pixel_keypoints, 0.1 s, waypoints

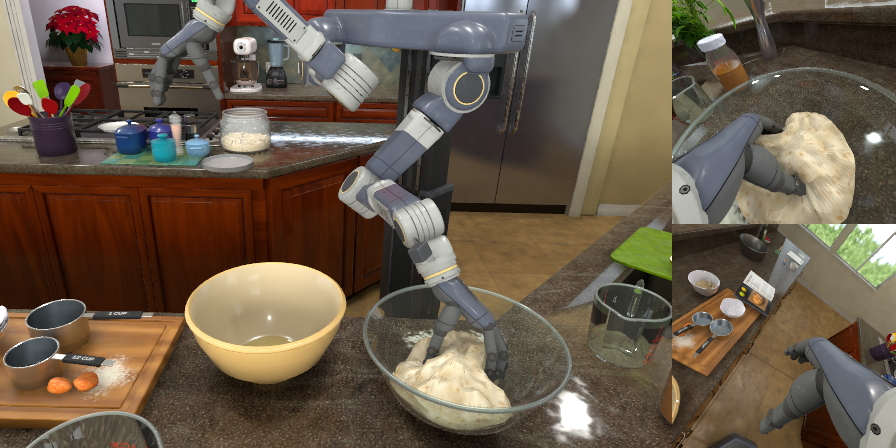R -282 -244 912, 8 95 31, -100 7 3, 96, tips 15 -12 123, 21 106 124, 4 106 125, -13 107 122, -28 104 102. L 193 225 751, -21 98 6, -92 -22 32, 78, tips 17 -1 126, 20 -92 126, 5 -96 126, -12 -111 119, -28 -109 99. Camera 1479, 2 -92 -40

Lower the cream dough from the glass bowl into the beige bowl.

R341208499 L637602499594700496646725503t499472500i501516501m500511500r500503501l500505503
